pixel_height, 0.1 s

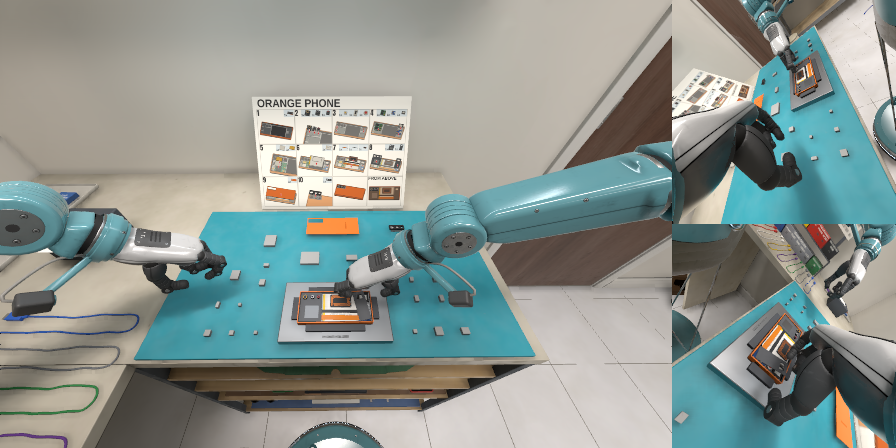R 60 427 217, 1 100 7, -100 1 -1, 35, tips 15 13 110, 15 81 112, 6 43 74. L -246 371 214, 0 100 0, -90 0 -43, 14, tips 17 -27 106, 18 -67 108, 6 -43 74. Base. Head 0 46. Camera 466, 0 72 70, 100 0 0

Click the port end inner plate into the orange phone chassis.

R366295036499501499500t500500500i500500500m500500499 L198281095500500500501t500500500m500500501
